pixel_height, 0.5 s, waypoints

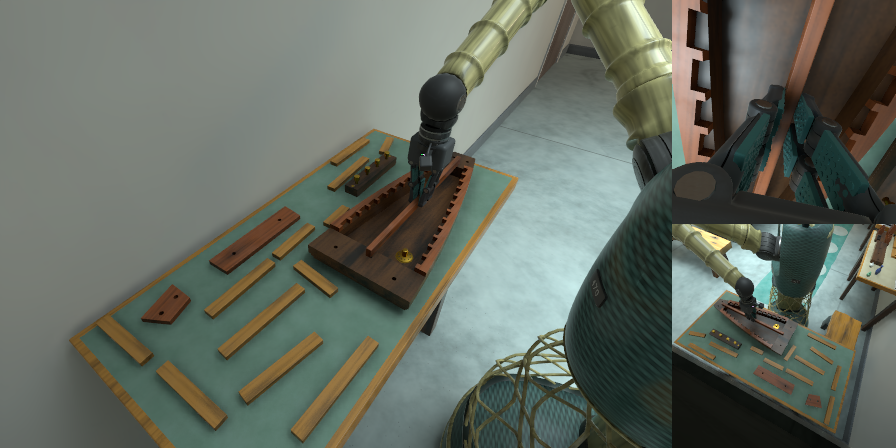R 200 519 683, -2 100 -1, -79 -1 61, 12. Base. Camera 587, 0 67 74, 100 0 0

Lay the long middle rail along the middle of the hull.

R420198055500500499488 B500500500
